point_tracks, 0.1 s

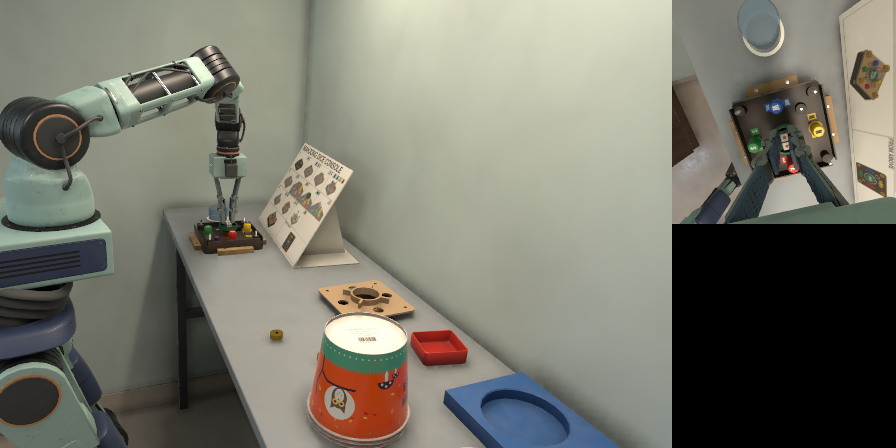R -319 -24 1518, -7 95 31, 91 -6 41, 13. Base. Camera 543, 7 -95 -31
0: (226.8, 175.0, 1.481)
1: (220.7, 215.2, 1.511)
2: (231.9, 214.5, 1.525)
base: (0.000, 0.000, 0.000)

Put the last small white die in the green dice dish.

0: (226.7, 175.6, 1.482)
1: (221.4, 215.8, 1.513)
2: (231.1, 215.2, 1.525)
